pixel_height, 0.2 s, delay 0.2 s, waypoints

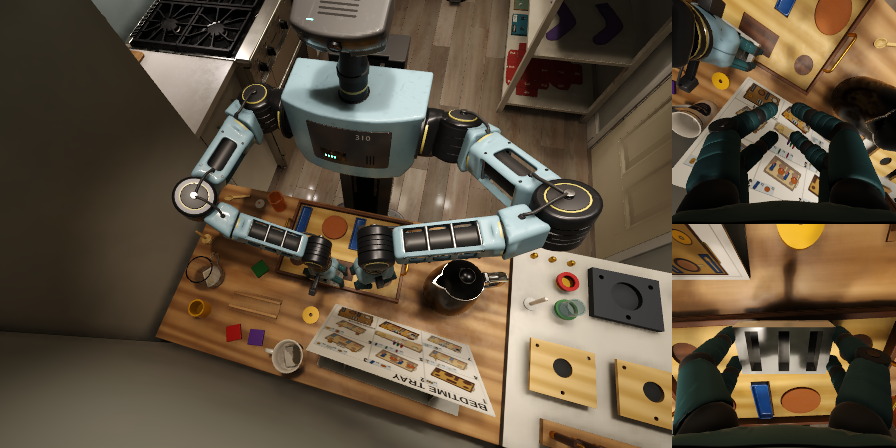R -115 955 238, -1 100 0, -95 -1 30, 94, tips 19 -55 131, 19 55 132, -19 55 131, -19 -55 131. L 22 757 180, 0 100 0, 96 0 26, 13, tips 19 15 131, 19 -14 131, -19 -14 131, -19 14 131. Base. Camera 1035, -8 92 39, 100 9 0

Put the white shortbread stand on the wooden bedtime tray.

R337265055500495500485t500517502i500472501m500471501r500529501 L372276280500499499501t500499500i500499500m500500500r500500500 B500500500
